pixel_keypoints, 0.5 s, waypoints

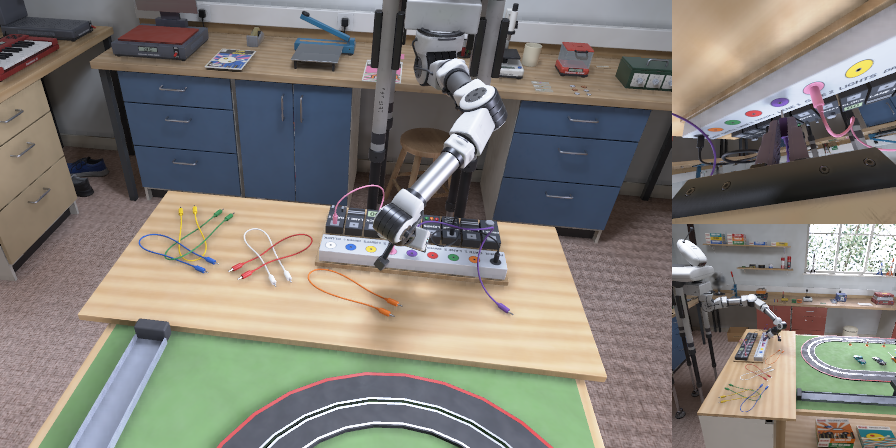R 188 44 1311, 32 20 93, -88 -29 37, 12. Base. Camera 890, 2 -81 -58

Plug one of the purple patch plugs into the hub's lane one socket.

R565514506579531507571527504 B500500500
